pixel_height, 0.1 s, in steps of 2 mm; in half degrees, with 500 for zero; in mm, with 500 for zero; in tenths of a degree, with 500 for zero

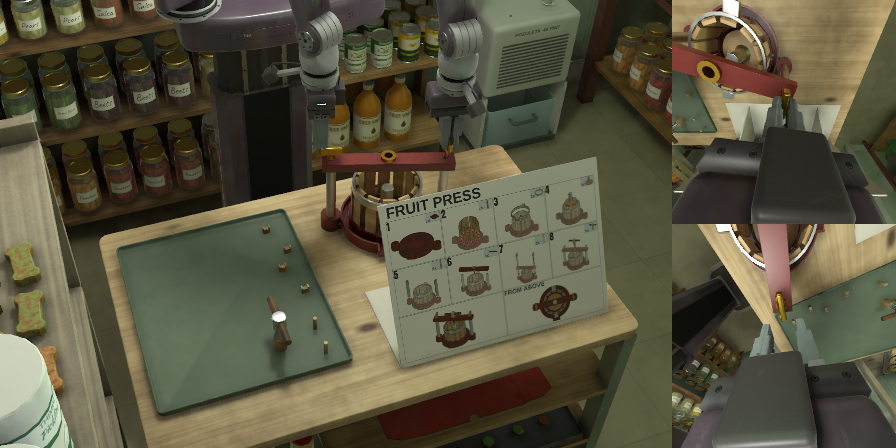R -26 1054 1334, -1 100 0, 10 0 -99, 34. L 221 1067 1340, 0 100 0, 99 0 16, 9. Base. Camera 2173, 0 69 72, 100 -1 0

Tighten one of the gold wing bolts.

R329133559500500499500 L447143546500500500491 B500500500
